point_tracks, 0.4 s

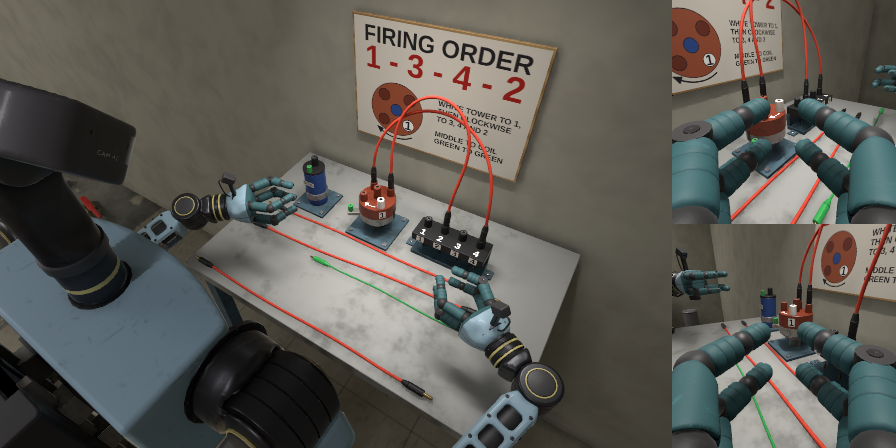R 208 109 783, -46 -67 58, 88 -38 26, 19, tips 18 -17 131, 19 18 131, -19 17 131, -19 -17 131. L -103 -58 930, 99 -14 -2, 9 75 -66, 20, tips 18 18 131, 19 -18 131, -19 -18 131, -19 17 131. Base. Camera 799, -7 -69 -72
0: (491.2, 335.0, 0.713)
1: (438.6, 286.3, 0.778)
2: (455.7, 277.4, 0.788)
3: (0.018, -0.017, 0.131)
4: (0.019, 0.018, 0.131)
5: (-0.019, 0.017, 0.131)
6: (-0.019, -0.017, 0.131)
10: (234.4, 204.5, 0.932)
11: (288.2, 203.2, 0.917)
12: (287.9, 190.4, 0.943)
13: (0.018, 0.018, 0.131)
14: (0.019, -0.018, 0.131)
15: (-0.019, -0.018, 0.131)
16: (-0.019, 0.017, 0.131)
base: (0.000, 0.000, 0.000)

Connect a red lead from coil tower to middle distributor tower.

0: (497.0, 319.3, 0.689)
1: (440.0, 289.1, 0.782)
2: (456.8, 278.3, 0.792)
3: (0.018, -0.018, 0.131)
5: (-0.019, 0.018, 0.131)
6: (-0.019, -0.018, 0.131)
10: (224.3, 194.9, 0.951)
11: (276.8, 209.4, 0.961)
12: (278.1, 195.8, 0.986)
14: (0.019, -0.018, 0.132)
16: (-0.019, 0.018, 0.131)
base: (-0.001, 0.000, 0.000)
